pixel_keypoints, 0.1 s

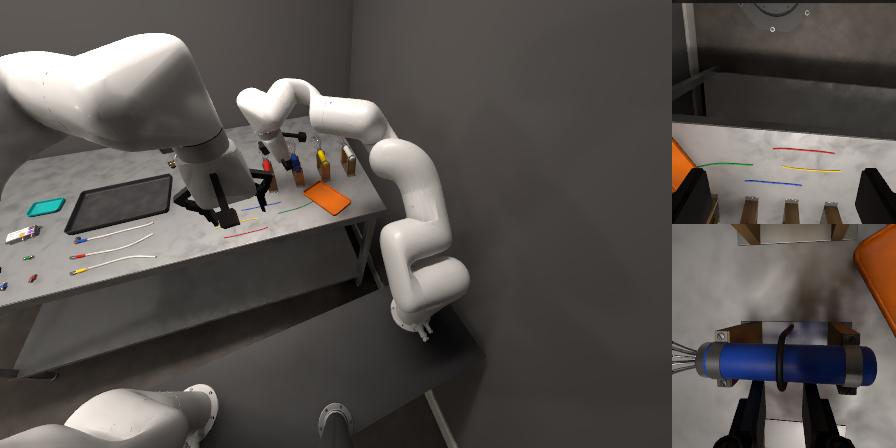R -188 -238 861, 20 41 89, 29 84 -45, 25. L -202 -28 463, 0 59 81, -92 31 -23, 89. Camera 647, 0 -59 -81

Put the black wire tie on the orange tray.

R438375511450402510453415510 L377409500
